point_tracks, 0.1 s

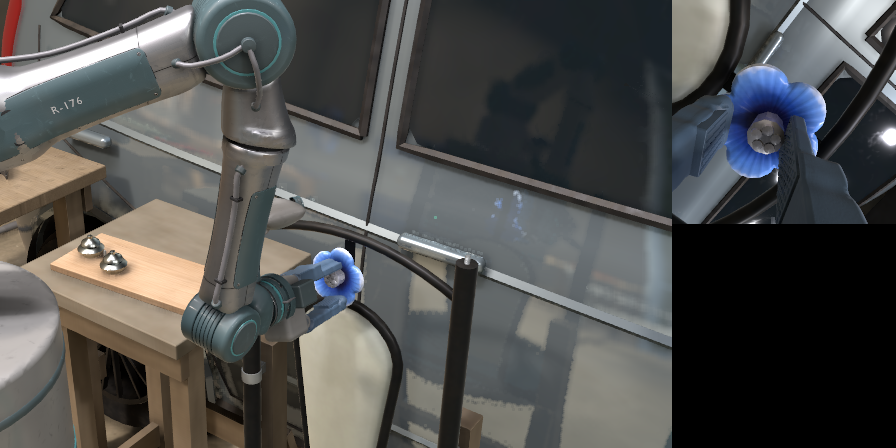R -10 69 1390, 54 -23 81, -19 -97 -15, 38. Base. Camera 1623, 3 -89 -46
0: (280.2, 294.1, 1.293)
1: (332.1, 289.2, 1.395)
2: (324.7, 251.3, 1.386)
base: (0.000, 0.000, 0.000)

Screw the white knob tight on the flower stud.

0: (279.7, 295.1, 1.294)
1: (329.5, 277.5, 1.392)
2: (326.8, 264.4, 1.389)
